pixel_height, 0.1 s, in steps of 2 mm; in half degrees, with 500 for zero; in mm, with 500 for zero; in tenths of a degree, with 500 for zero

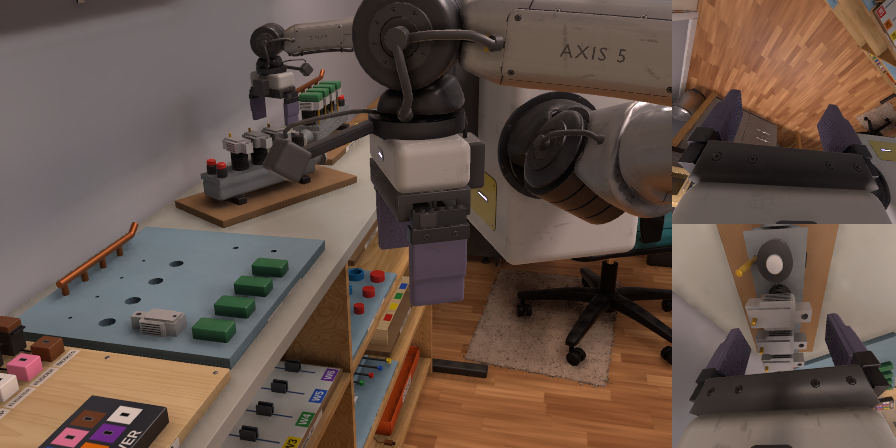R -162 388 1675, 0 100 1, 77 1 -64, 94. L 52 237 519, 0 100 0, -16 0 99, 94. Base. Camera 1476, -2 37 93, 100 5 0

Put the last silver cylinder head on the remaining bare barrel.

R271117546499482500500 L416256619
